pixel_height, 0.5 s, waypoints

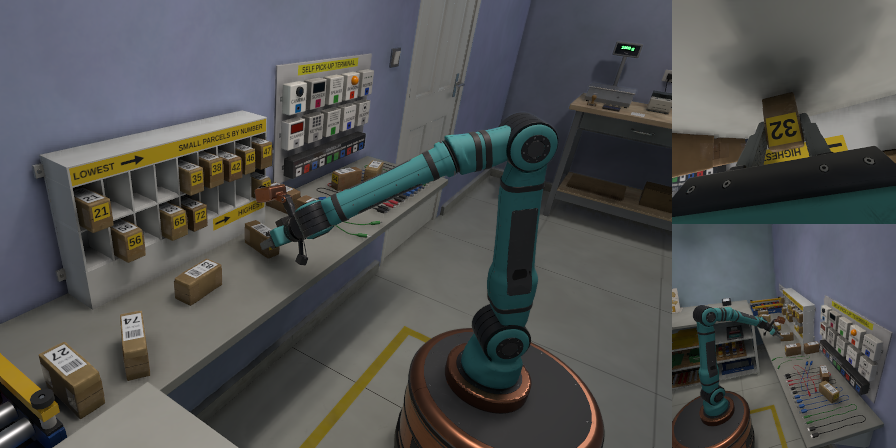R -127 685 1183, -53 66 54, -71 0 -70, 43. Base. Camera 728, 4 46 89, 100 -9 0

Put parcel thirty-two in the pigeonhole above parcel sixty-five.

R270235071500500500496 B500500500
